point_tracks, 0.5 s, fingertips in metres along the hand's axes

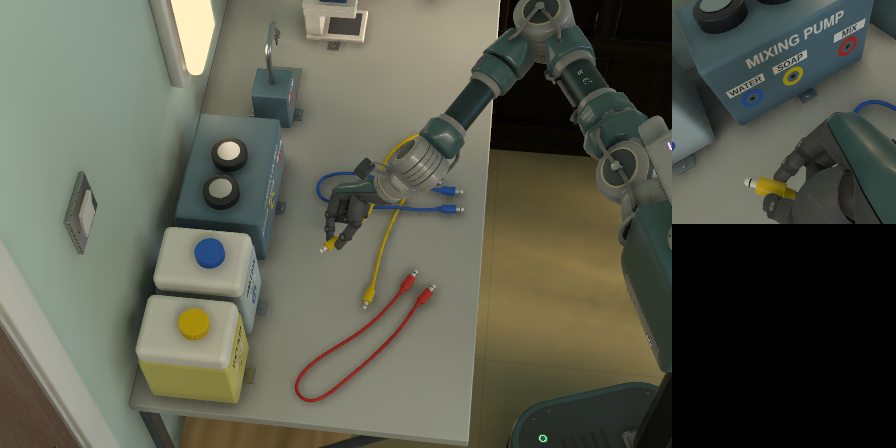R 0 25 1948, -34 88 31, -58 -46 67, 3, tips 16 35 124, 16 60 126, 7 45 63, -10 43 56, -22 42 51. Base. Camera 1736, -4 -53 -85
0: (359.2, 175.6, 1.910)
1: (338.9, 240.5, 1.940)
2: (331.3, 234.3, 1.955)
3 thumb: (0.016, 0.035, 0.124)
4 index: (0.016, 0.060, 0.126)
5 middle: (0.007, 0.045, 0.063)
6 ring: (-0.010, 0.043, 0.056)
7 little: (-0.022, 0.042, 0.051)
base: (0.000, 0.000, 0.000)

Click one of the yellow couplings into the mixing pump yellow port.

0: (367.9, 157.7, 1.938)
1: (330.1, 213.9, 1.964)
2: (328.8, 209.2, 1.982)
3 thumb: (0.017, 0.047, 0.120)
4 index: (0.018, 0.047, 0.121)
6 ring: (-0.010, 0.044, 0.056)
